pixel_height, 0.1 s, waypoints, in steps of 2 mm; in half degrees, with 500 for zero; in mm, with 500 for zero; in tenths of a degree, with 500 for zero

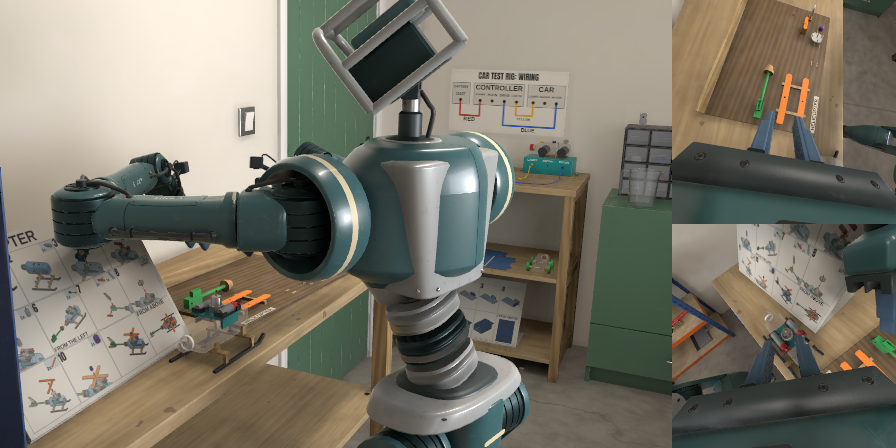R -165 364 1305, -59 71 -38, -56 -2 83, 29. L -276 393 1434, 30 78 54, 88 0 -48, 26. Base. Camera 1423, 0 24 97, 100 -2 0

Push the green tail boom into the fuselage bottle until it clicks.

R243245529500500500500 L205253493502499499500 B500500500
